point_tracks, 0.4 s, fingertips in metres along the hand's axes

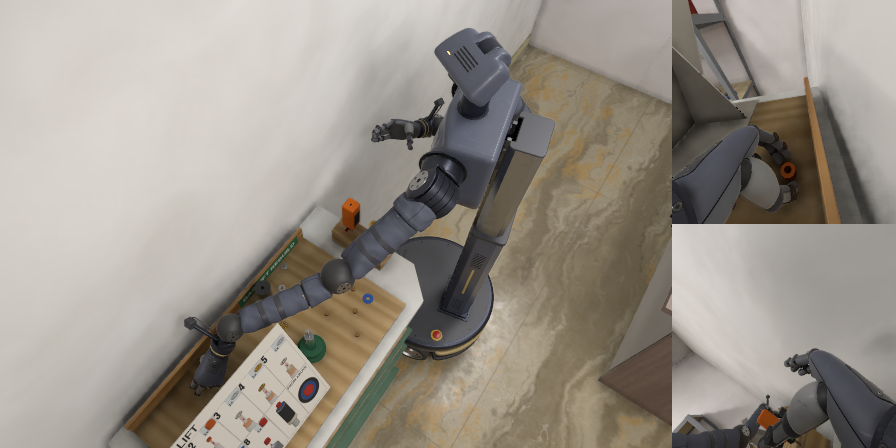R 181 -267 1634, -35 64 -69, -91 -40 9, 96, tips 15 -12 123, 21 106 124, 4 106 125, -13 107 122, -28 104 102. L -382 429 1460, -34 39 85, 26 -83 49, 34, tips 15 -22 124, 24 -71 125, 7 -71 125, -10 -40 66, -21 -39 60. Camera 1500, -2 -51 -86
0: (402.0, 119.8, 1.717)
1: (409.2, 145.8, 1.629)
2: (375.4, 131.7, 1.639)
3 thumb: (0.015, -0.012, 0.123)
4 index: (0.021, 0.106, 0.124)
5 middle: (0.004, 0.106, 0.125)
6 ring: (-0.013, 0.107, 0.122)
7 little: (-0.028, 0.104, 0.102)
10: (205.2, 368.1, 1.358)
11: (203.6, 365.4, 1.473)
12: (196.2, 384.0, 1.447)
13 thumb: (0.015, -0.022, 0.124)
14 index: (0.024, -0.071, 0.125)
15 middle: (0.007, -0.071, 0.125)
16 ring: (-0.010, -0.040, 0.066)
17 little: (-0.021, -0.039, 0.060)

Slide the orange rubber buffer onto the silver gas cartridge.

0: (401.9, 119.9, 1.716)
1: (409.0, 145.9, 1.629)
2: (375.2, 131.7, 1.639)
10: (205.3, 368.6, 1.360)
11: (203.0, 368.0, 1.473)
12: (197.4, 381.9, 1.454)
13 thumb: (0.015, -0.029, 0.124)
14 index: (0.024, -0.062, 0.125)
15 middle: (0.006, -0.065, 0.125)
16 ring: (-0.010, -0.040, 0.067)
17 little: (-0.021, -0.040, 0.060)
